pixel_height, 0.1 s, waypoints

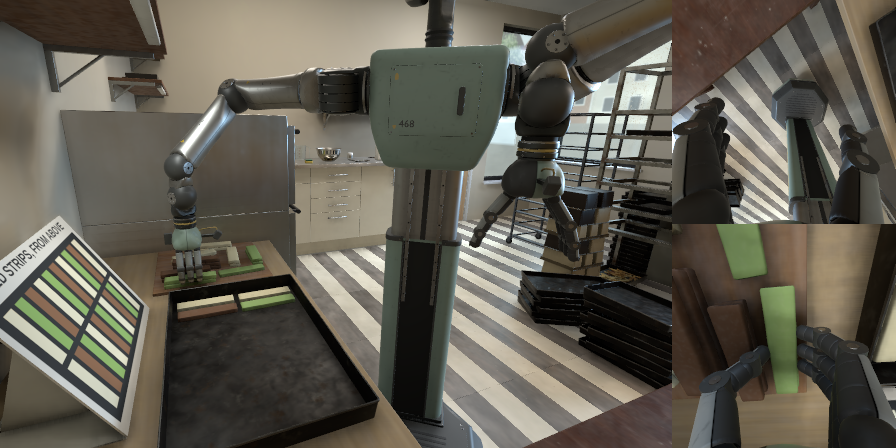R -419 432 960, 0 100 1, 39 0 -92, 30, tips 0 -25 145, 23 22 147, 0 22 146, -23 22 146. L 329 196 588, 0 100 0, -96 0 27, 126, tips 0 76 145, 23 -74 147, 0 -74 147, -23 -74 147. Base. Camera 472, 0 27 96, 100 -2 0

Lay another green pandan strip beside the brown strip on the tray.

R189271050501502500485t500504499i500498500m500498500r500498500 L521243276500500500500 B500500500
